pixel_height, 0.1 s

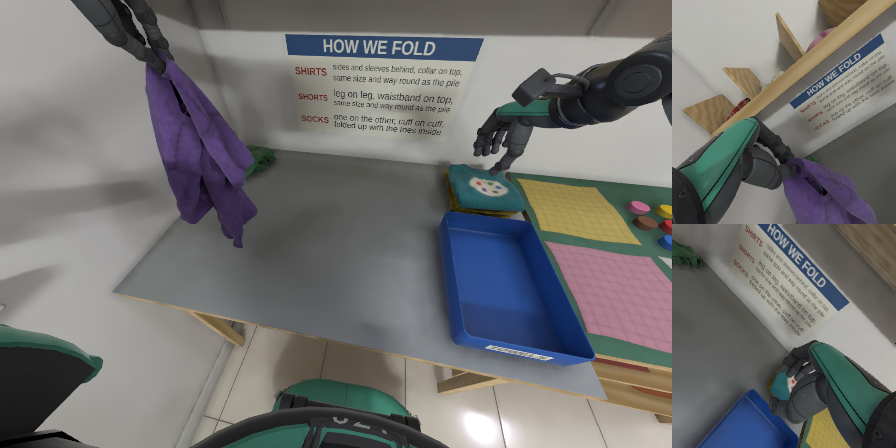R 288 249 374, 0 100 10, -7 -10 99, 40, tips 15 19 124, 21 74 125, 4 74 125, -13 75 122, -28 76 109. L -243 76 375, 8 89 44, -16 45 -88, 0, tips 16 -34 125, 22 -48 125, 8 -48 126, -13 -47 122, -28 -49 109. Base. Head 9 43. Camera 527, -1 76 65, 100 2 0

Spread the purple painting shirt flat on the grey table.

R488158278500500500501t500500500m500499500r500500500l500499500 L173056447499508500500t503464484i497517491m498510495r500500500l500500500 B500500500 E499500
